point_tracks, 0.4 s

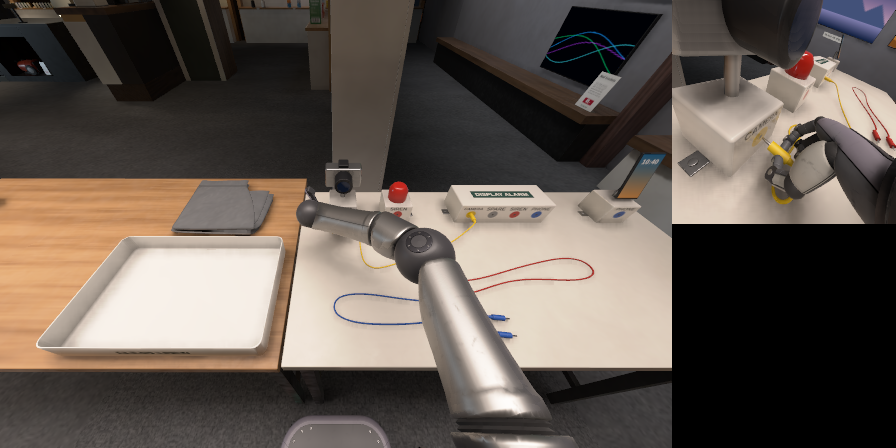R 22 1 749, -6 26 96, 99 -9 9, 2, tips 17 28 90, 17 48 91, 5 38 53, -9 36 47. Base. Head 0 46. Camera 567, 0 -69 -72
0: (345.5, 211.7, 0.633)
1: (338.4, 223.5, 0.748)
2: (345.1, 222.9, 0.750)
3: (0.017, 0.028, 0.090)
4: (0.017, 0.048, 0.091)
5: (0.005, 0.038, 0.053)
6: (-0.009, 0.036, 0.047)
base: (0.000, 0.000, 0.000)
head: (0.001, 0.803)

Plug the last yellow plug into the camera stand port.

0: (345.4, 208.9, 0.638)
1: (338.6, 221.1, 0.752)
2: (344.7, 220.5, 0.754)
3: (0.018, 0.039, 0.086)
4: (0.018, 0.037, 0.085)
